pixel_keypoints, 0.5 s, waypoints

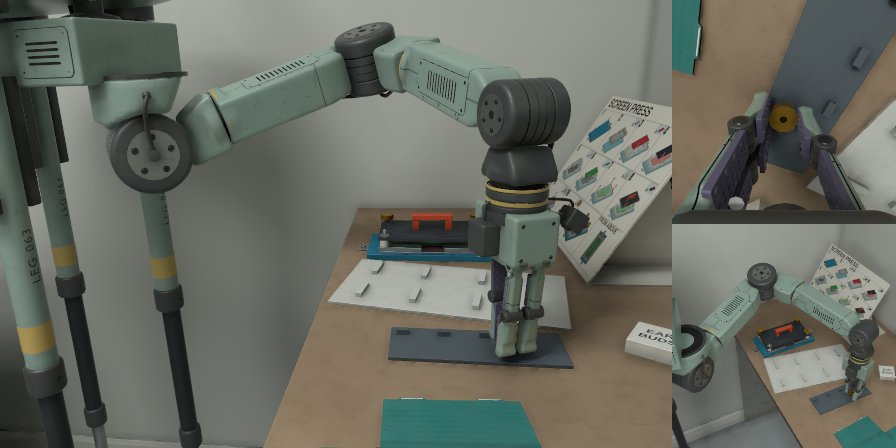R 196 122 622, 3 96 29, -25 -27 93, 23. Base. Camera 339, -4 -96 -29

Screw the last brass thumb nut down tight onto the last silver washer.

R631444622641584632616575600 B500500500
